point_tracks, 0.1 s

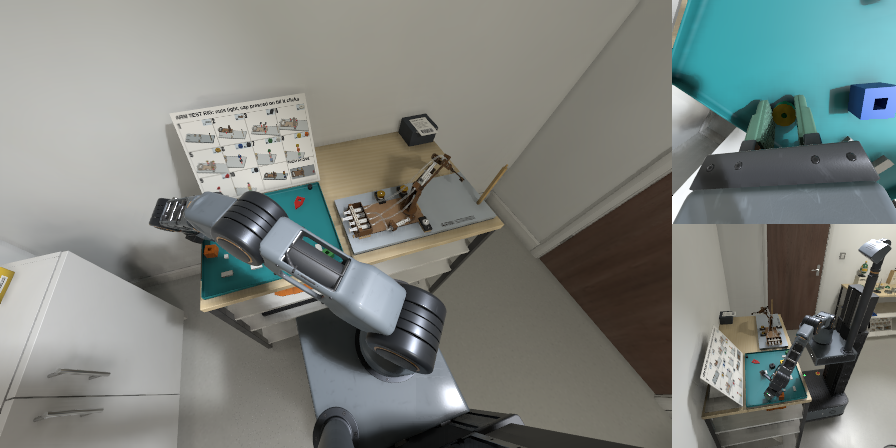R -383 26 783, 16 25 95, 90 35 -25, 27. Base. Camera 682, 0 -57 -82
0: (189.1, 221.5, 0.669)
1: (210.8, 228.4, 0.789)
2: (222.2, 233.7, 0.777)
base: (0.000, 0.000, 0.000)

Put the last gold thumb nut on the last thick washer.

0: (188.2, 220.6, 0.665)
1: (213.5, 229.2, 0.782)
2: (218.4, 231.4, 0.777)
